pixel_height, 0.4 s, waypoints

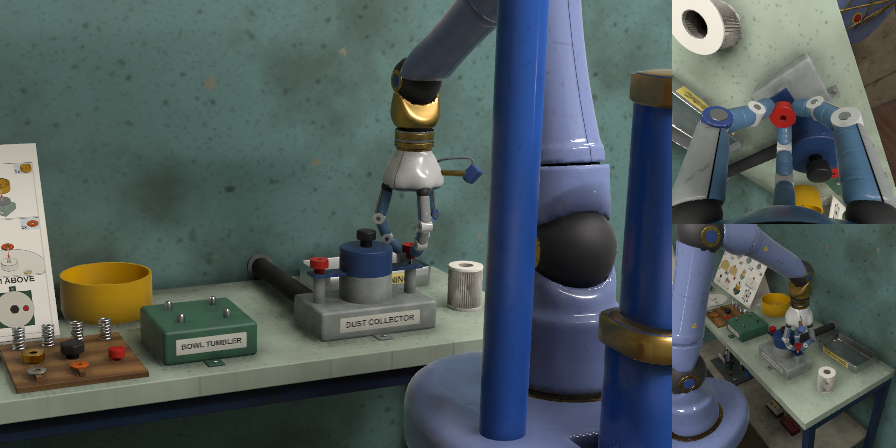R 119 401 1664, -1 100 0, -64 0 -76, 22, tips 0 -20 146, 16 9 146, -16 10 146. Base. Camera 521, 0 22 98, 100 -1 0

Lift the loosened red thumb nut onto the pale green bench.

R416229144500534500485t500507497i493496497m508495496 B500500500
